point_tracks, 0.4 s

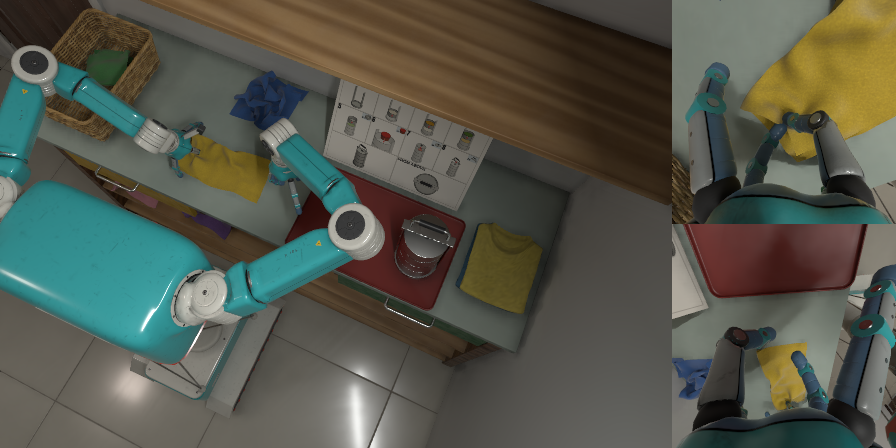R -119 -115 1300, 1 34 94, -96 26 -8, 29, tips 0 -21 123, 96 0 109, 0 21 123, -96 0 109. L -421 -219 1461, 17 0 99, 91 38 -16, 0, tips 0 7 121, 75 0 122, 0 -5 118, -82 0 117. Base. Camera 1330, 0 -34 -94
0: (284.0, 157.3, 1.188)
1: (298.1, 176.3, 1.302)
2: (279.9, 181.1, 1.298)
3: (0.000, -0.021, 0.123)
4: (0.096, 0.000, 0.109)
5: (0.000, 0.021, 0.123)
6: (-0.096, 0.000, 0.109)
10: (169.8, 141.1, 1.342)
11: (193.1, 149.0, 1.459)
12: (187.1, 146.5, 1.462)
13: (0.000, 0.007, 0.121)
14: (0.075, 0.000, 0.122)
15: (0.000, -0.005, 0.118)
16: (-0.082, 0.000, 0.117)
base: (0.000, 0.000, 0.000)

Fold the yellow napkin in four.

0: (284.2, 156.8, 1.188)
1: (298.3, 175.9, 1.303)
2: (280.1, 180.7, 1.299)
5: (0.000, 0.022, 0.123)
10: (169.8, 141.6, 1.343)
11: (193.3, 148.7, 1.459)
12: (187.4, 146.2, 1.463)
13: (0.000, -0.014, 0.105)
15: (0.000, 0.021, 0.097)
16: (-0.082, 0.000, 0.118)
